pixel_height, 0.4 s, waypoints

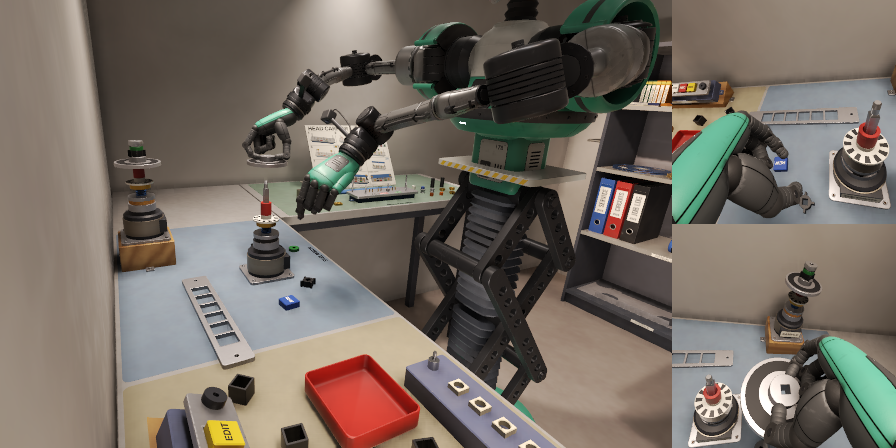R -156 164 951, 2 94 -34, -100 0 -5, 19, tips 17 23 107, 17 69 108, 7 45 63, -10 42 56, -22 41 51. L -46 236 802, -31 93 19, 55 1 84, 18, tips 15 -24 124, 15 -70 125, 7 -44 74, -10 -40 66, -22 -39 60. Base. Camera 408, 2 31 95, 100 -5 0

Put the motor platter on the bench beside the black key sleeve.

R268168211500500500485t501511496i502488495m500500500r500502499l501499500 L278189207501515501500t500500500i500500500m500500500r500500500l500500500 B500500500
